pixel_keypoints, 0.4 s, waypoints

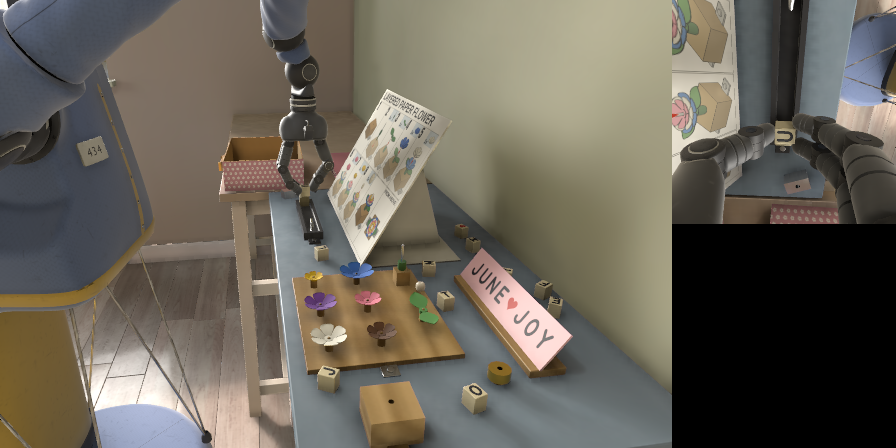R -75 -97 1201, 0 92 38, -99 6 -14, 18, tips 0 -20 176, 15 19 178, -15 21 178. Camera 1235, 0 -93 -38

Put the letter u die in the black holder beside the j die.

R467368501473441500464441502t500504499i500497499m500497499
